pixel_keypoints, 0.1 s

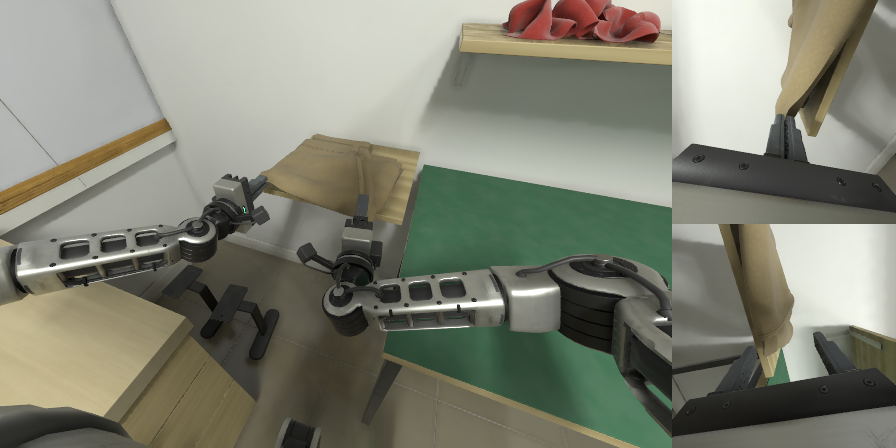R 53 -14 516, 18 -66 73, 1 -74 -67, 78. L -174 -98 581, 31 -61 73, -2 77 64, 2. Base. Head 14 44. Camera 1214, 0 -72 -69

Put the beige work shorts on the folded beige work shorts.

R512557511518515512520460502 L393479500426440496424432504 E499500
